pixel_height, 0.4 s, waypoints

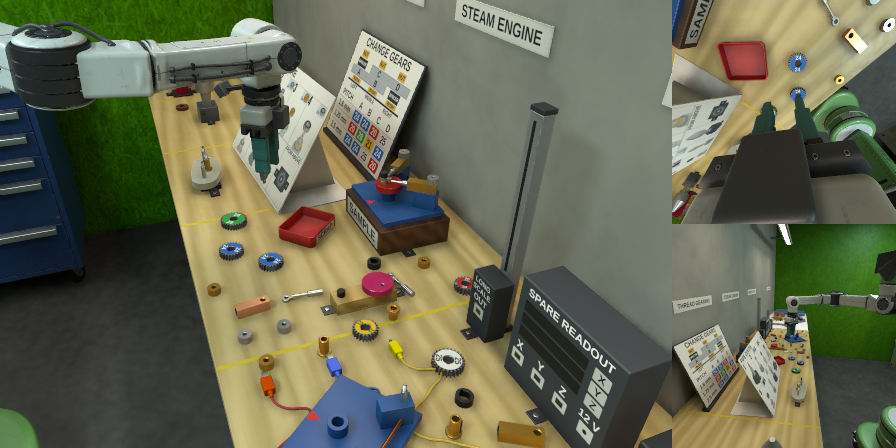R -135 470 957, 0 100 0, -30 0 -95, 31. Base. Camera 683, 0 54 84, 100 0 0

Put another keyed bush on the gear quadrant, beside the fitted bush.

R266161213500500500500 B517466484
